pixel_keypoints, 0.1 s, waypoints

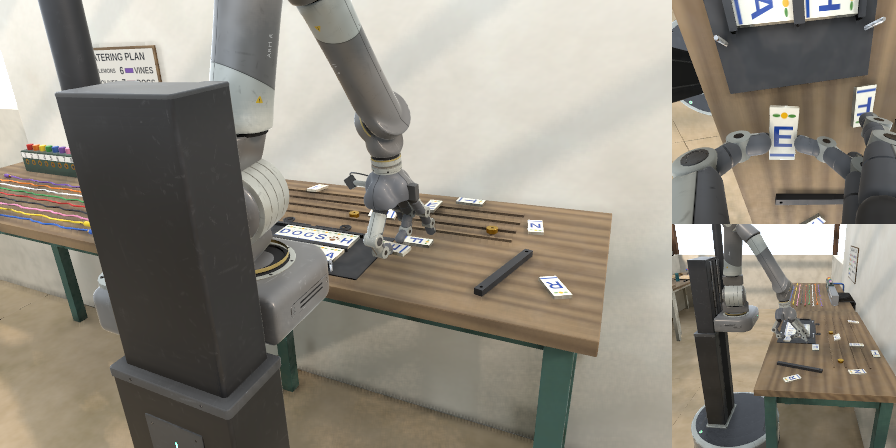R 123 48 1082, 13 88 45, 60 -43 67, 27, tips 0 -28 158, 30 104 172, 0 23 160, -30 103 173. Base. Camera 1382, -6 -92 -38

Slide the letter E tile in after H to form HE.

R547449522549529528561521511t500503498i500494502m500495498r500496503 B500500500
